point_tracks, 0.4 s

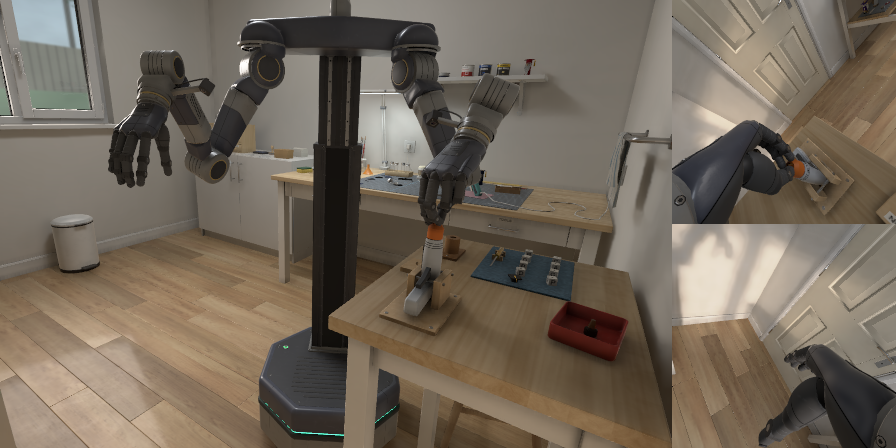R -357 -96 725, -3 96 28, -4 28 -96, 96, tips 15 -12 123, 21 106 124, 4 106 125, -13 107 122, -28 104 102. L 178 -11 654, -3 96 27, 75 -16 64, 2, tips 15 -38 124, 24 -57 125, 6 -54 123, -10 -40 66, -22 -39 59. Base. Camera 335, 3 -96 -28
0: (145.2, 109.6, 0.691)
1: (166.7, 169.4, 0.781)
2: (136.0, 178.7, 0.670)
3: (0.015, -0.012, 0.123)
4: (0.021, 0.106, 0.124)
5: (0.004, 0.106, 0.125)
6: (-0.013, 0.107, 0.122)
7: (-0.028, 0.104, 0.102)
10: (443.3, 147.2, 0.621)
11: (439.8, 215.6, 0.661)
12: (432.5, 217.5, 0.646)
13: (0.015, -0.038, 0.124)
14: (0.024, -0.057, 0.125)
15: (0.006, -0.054, 0.123)
16: (-0.010, -0.040, 0.066)
17: (-0.022, -0.039, 0.059)
base: (0.000, 0.000, 0.000)

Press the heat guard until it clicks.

0: (145.1, 109.6, 0.689)
1: (166.7, 169.5, 0.779)
2: (135.9, 179.0, 0.668)
10: (444.3, 147.8, 0.620)
11: (446.5, 214.3, 0.673)
12: (426.3, 219.7, 0.635)
13: (0.015, -0.020, 0.125)
14: (0.024, -0.070, 0.125)
15: (0.006, -0.078, 0.126)
17: (-0.021, -0.039, 0.059)
